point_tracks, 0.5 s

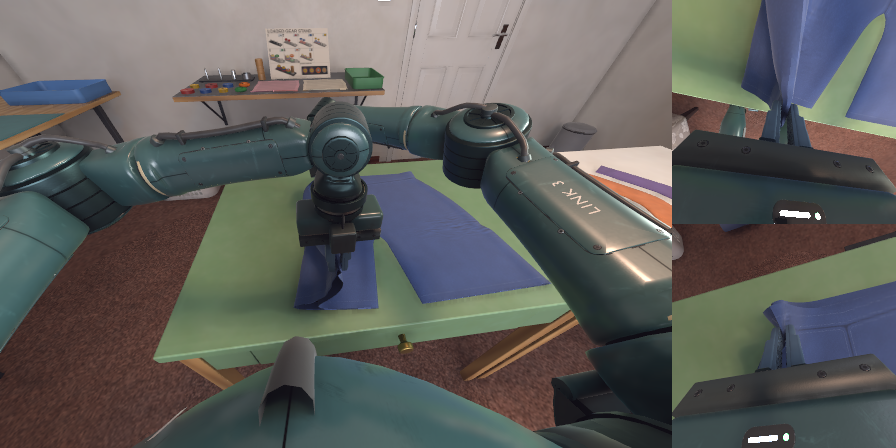R -30 -176 671, -4 22 98, 100 -8 6, 7. L 3 65 376, -1 73 68, 99 -9 10, 11. Base. Head -9 43. Camera 552, 0 -73 -68
0: (324.8, 141.5, 0.554)
1: (320.4, 164.6, 0.670)
2: (329.5, 164.1, 0.672)
10: (337.7, 205.6, 0.294)
11: (345.6, 260.5, 0.378)
12: (327.6, 262.5, 0.374)
base: (0.000, 0.000, 0.000)
head: (-0.149, 0.752)

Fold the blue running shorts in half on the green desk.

0: (325.6, 140.9, 0.553)
1: (321.3, 164.1, 0.669)
2: (329.8, 163.6, 0.671)
10: (338.5, 196.2, 0.285)
11: (345.0, 254.8, 0.368)
12: (329.4, 256.4, 0.366)
